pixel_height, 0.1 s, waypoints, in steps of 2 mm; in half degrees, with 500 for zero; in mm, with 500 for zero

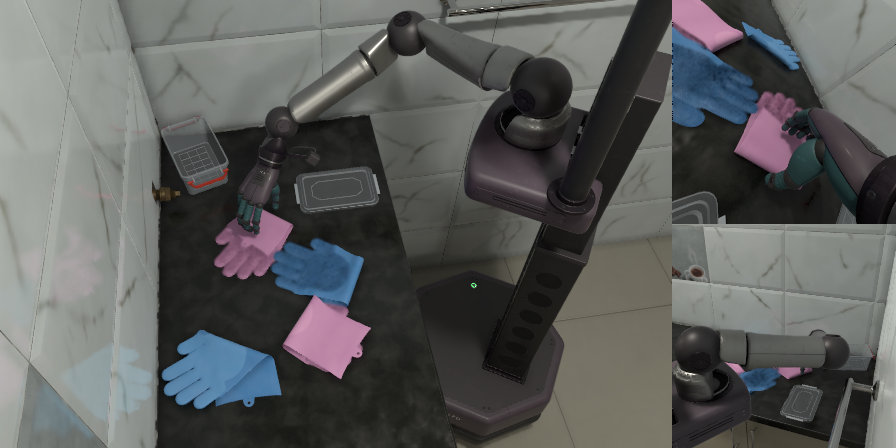R -180 1232 944, -3 100 -6, -50 -6 -86, 75, tips 15 2 125, 21 91 126, 4 91 125, -13 92 121, -27 90 109. Camera 2129, 0 80 60, 100 1 0

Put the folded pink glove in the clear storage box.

R265220440500501501499t500500500i500500500m500500500r500499501l499504498
